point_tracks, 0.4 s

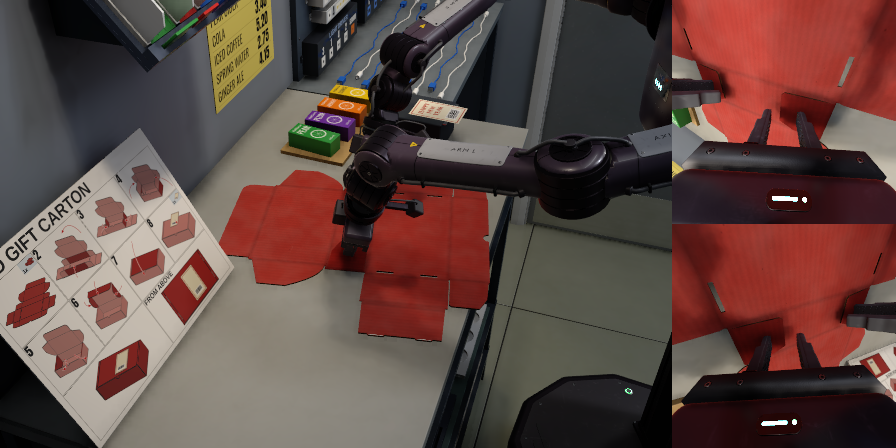R 49 -59 1515, -26 94 23, -14 20 -97, 36. L 27 29 1399, -14 45 88, -13 88 -47, 36. Base. Camera 891, -1 -80 -60
0: (376.2, 135.6, 1.487)
1: (361.0, 191.3, 1.542)
2: (358.1, 195.9, 1.488)
10: (361.2, 208.4, 1.294)
11: (347.9, 252.2, 1.386)
12: (351.7, 225.4, 1.412)
base: (0.000, 0.000, 0.000)

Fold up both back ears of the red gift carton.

0: (376.0, 125.6, 1.471)
1: (361.6, 179.8, 1.537)
2: (358.5, 186.8, 1.485)
10: (360.6, 196.5, 1.281)
11: (347.0, 246.4, 1.366)
12: (350.9, 220.9, 1.396)
